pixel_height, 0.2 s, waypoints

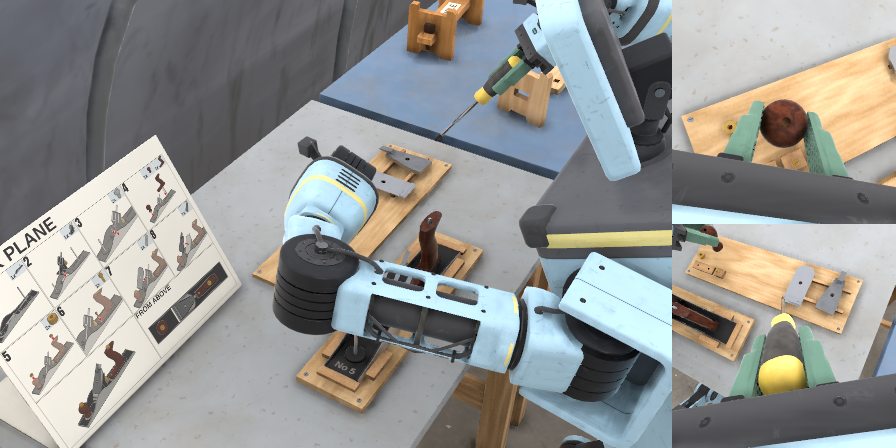R 291 762 1339, -65 76 -4, -5 1 100, 29. L -36 926 1169, -25 79 56, 92 0 40, 39. Base. Camera 1025, 0 63 78, 100 0 0

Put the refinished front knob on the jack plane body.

R498081263500500500471 L321223112500517499462 B500500500
